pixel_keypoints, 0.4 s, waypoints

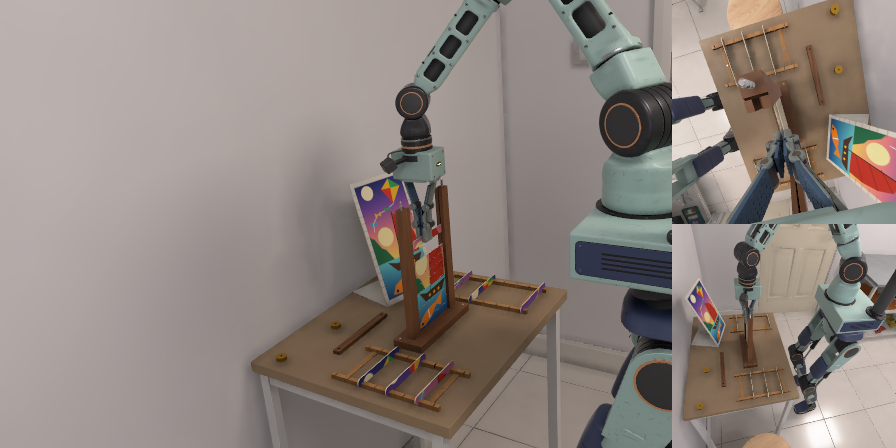R 188 18 1360, 12 94 31, -78 -10 61, 1. Base. Camera 703, -12 -94 -32

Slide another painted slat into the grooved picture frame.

R583450506594531504580528509
